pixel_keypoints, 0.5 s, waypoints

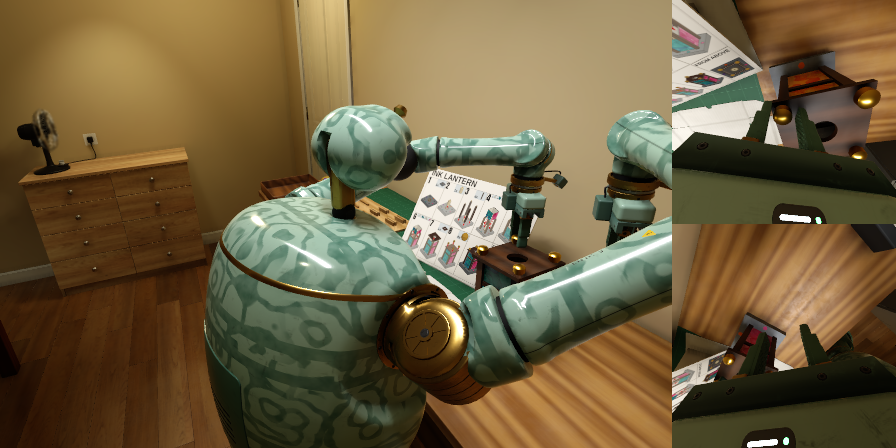R 483 63 729, 6 92 39, -34 38 -86, 44. L 430 34 993, 3 92 39, -2 39 -92, 34. Base. Camera 660, -6 -92 -39

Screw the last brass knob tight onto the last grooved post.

R790455500 L685447503691520518667517487 B500500500
